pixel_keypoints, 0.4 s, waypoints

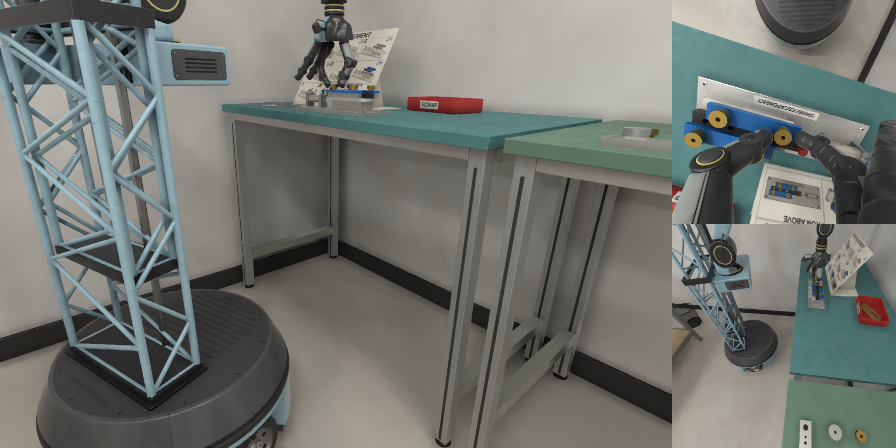R -6 -447 1217, 0 94 34, -80 -21 56, 29, tips 0 -27 176, 30 122 159, 0 25 179, -30 125 157. Base. Camera 951, 1 -94 -35

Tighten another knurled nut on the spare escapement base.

R497221500501284505494284494t500510500i500505495m500489499r500502498 B500500500
